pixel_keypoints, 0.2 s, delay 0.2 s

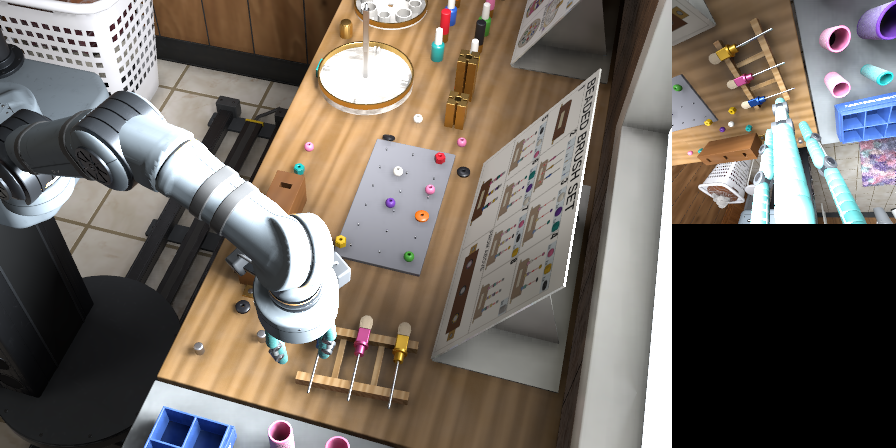R -47 162 1137, 0 45 89, 13 89 -45, 51. Base. Camera 1122, -2 -62 -78

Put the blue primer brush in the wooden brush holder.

R481650536474659528485699545 B500500500
